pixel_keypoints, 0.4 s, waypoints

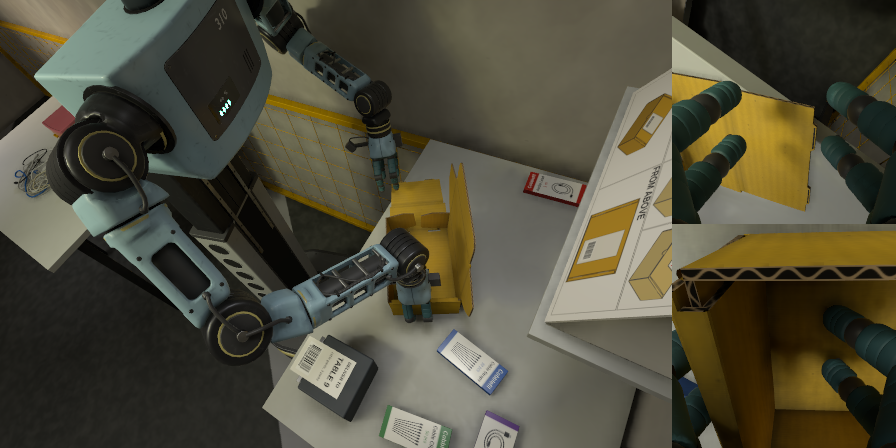R 184 173 853, 30 56 78, 7 -82 56, 45, tips 18 -32 131, 19 30 131, -19 32 131, -19 -32 131. L 141 -118 1031, 25 79 56, 14 -60 78, 47, tips 18 32 131, 19 -32 131, -19 -32 131, -19 32 131. Base. Camera 854, -22 -52 -82

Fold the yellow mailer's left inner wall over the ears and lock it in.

R573581509583643503581595510t500500500i500509503m500500501r500500500 L543379513552428515551450510t500499499i500500500m500500500r500500500 B500500500
